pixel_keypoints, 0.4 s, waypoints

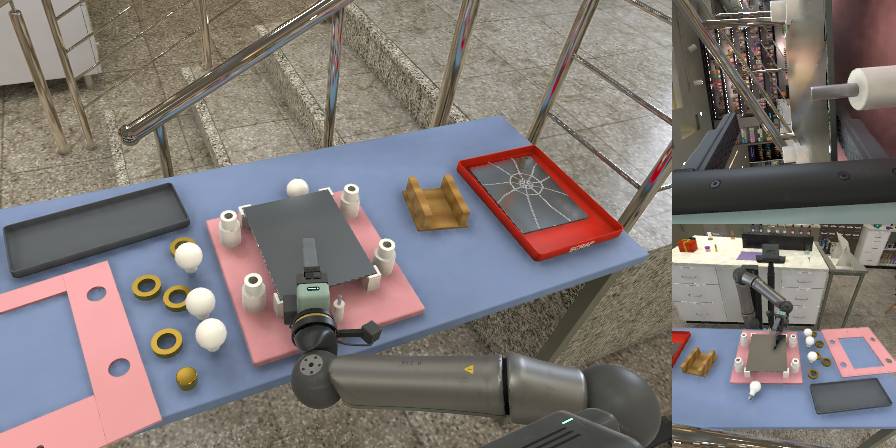R -47 71 879, -11 -63 77, -4 77 63, 85. Base. Camera 1626, 8 -70 -71

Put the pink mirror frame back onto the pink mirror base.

R477641500472523498472593502 B500500500
